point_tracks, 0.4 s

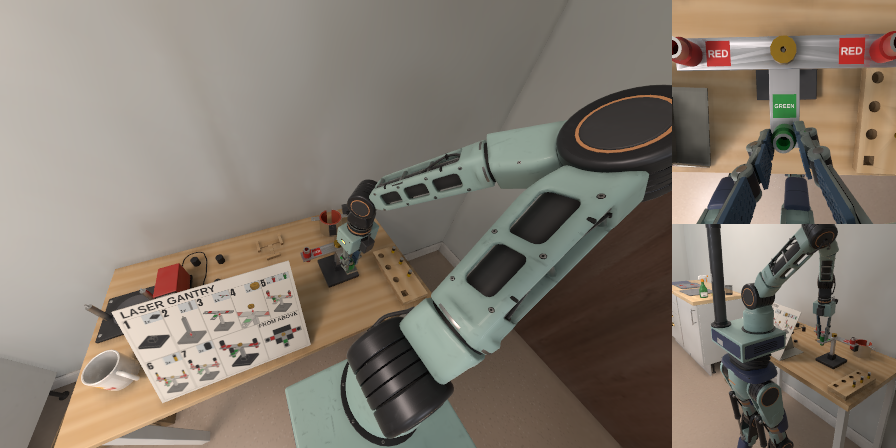R 46 120 716, -8 63 78, 80 -43 42, 27. Base. Camera 784, 0 -70 -71
0: (354.7, 239.2, 0.623)
1: (343.5, 264.4, 0.706)
2: (354.9, 257.0, 0.726)
base: (0.000, 0.000, 0.000)

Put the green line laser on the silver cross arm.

0: (354.5, 240.9, 0.628)
1: (346.8, 263.5, 0.717)
2: (351.6, 260.4, 0.725)
